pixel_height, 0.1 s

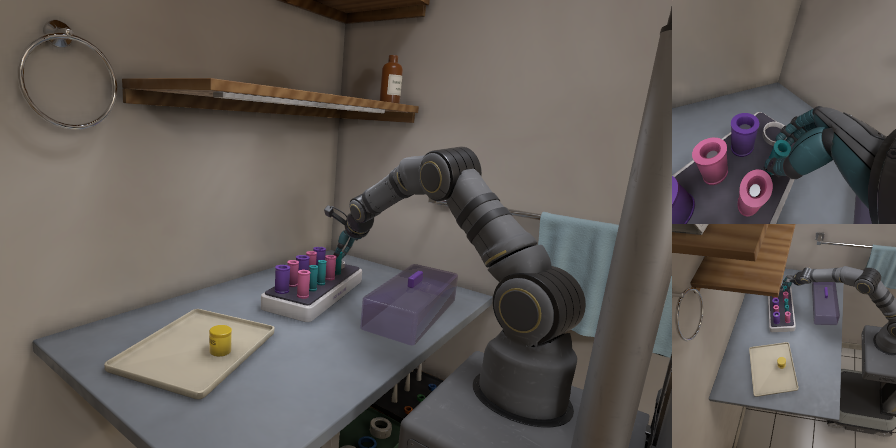R 28 366 1179, -42 90 12, 31 2 95, 27, tips 13 19 105, 18 58 105, 3 60 105. Base. Camera 466, 1 23 97, 100 -6 0

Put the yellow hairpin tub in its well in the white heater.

R337253103500500500502t500499500i500502500m500500500 B500500500
